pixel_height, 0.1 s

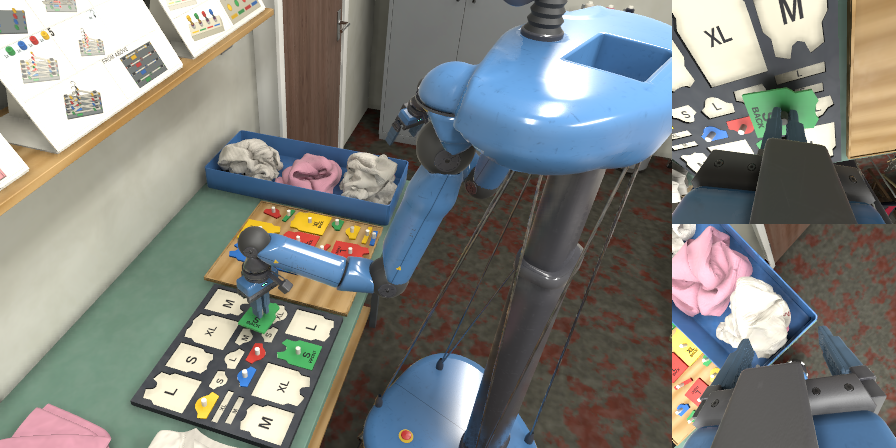R 238 878 1603, -26 91 34, 80 0 60, 94. L -166 1032 961, 1 100 0, 70 0 72, 11. Base. Camera 1105, 2 62 79, 100 -2 0

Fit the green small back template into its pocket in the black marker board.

R401135227 L243316074499539501489
